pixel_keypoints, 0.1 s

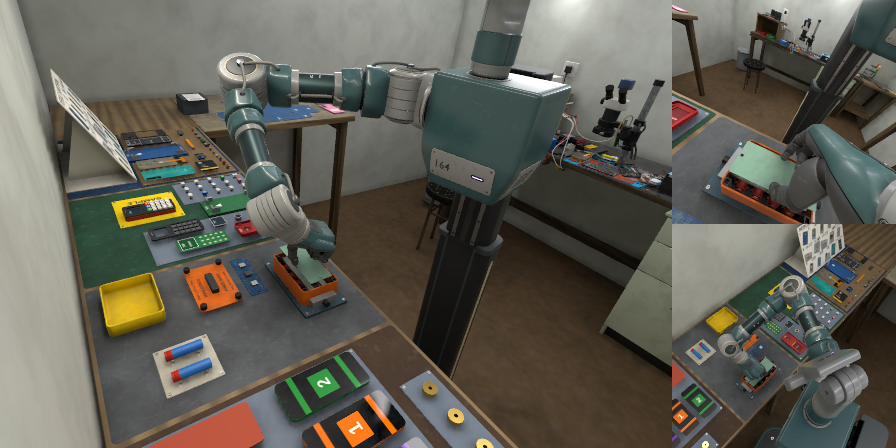R -65 71 861, -21 67 71, 84 -25 49, 21, tips 15 22 124, 15 72 125, 6 44 66, -10 42 59, -21 41 53. Base. Camera 591, 8 -85 -52

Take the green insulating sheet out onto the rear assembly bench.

R478495493461553496475546492t500502500i500497500m500500499r500500500l500501499 B500500500
